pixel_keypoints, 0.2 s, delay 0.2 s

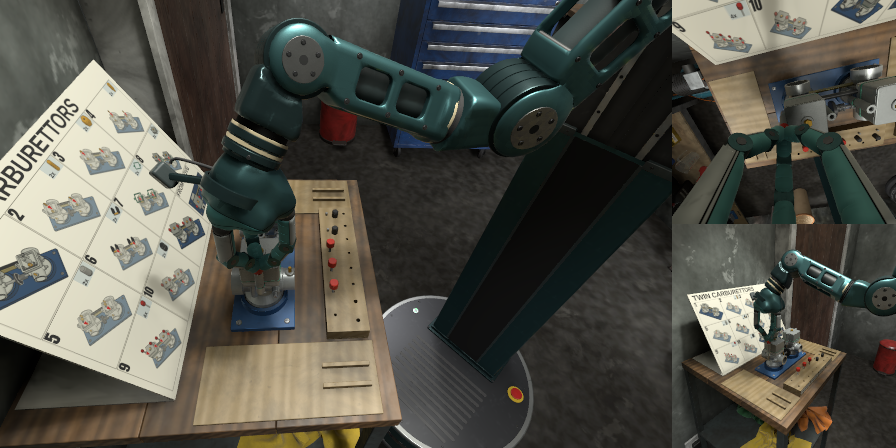R -101 45 466, -8 69 72, 61 -54 58, 0, tips 0 -6 153, 6 4 151, -7 4 153. Base. Camera 520, 8 -69 -72

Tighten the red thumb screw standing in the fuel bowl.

R411436489411551491430540490t500515492i484491490m519489487 B500500500
